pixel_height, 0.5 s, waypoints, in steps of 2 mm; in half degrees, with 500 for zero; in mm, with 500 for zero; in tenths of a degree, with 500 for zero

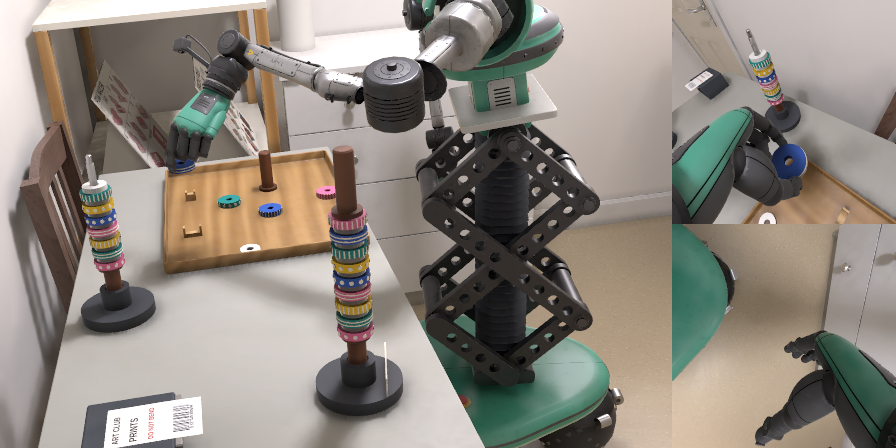R 286 942 2113, 69 70 -18, -59 69 43, 96, tips 15 -12 123, 21 106 124, 4 106 125, -13 107 122, -28 104 102. L -313 509 1438, -34 93 14, 37 -1 93, 26, tips 15 -17 124, 15 -74 125, 6 -44 67, -10 -42 60, -22 -40 54. Base. Camera 1460, -3 41 91, 100 7 0

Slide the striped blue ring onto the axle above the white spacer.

R466210259t500500500i500500500r500500500 L143138516500500500485t501492499i500508499m500499498r500499498l500500499 B500500500
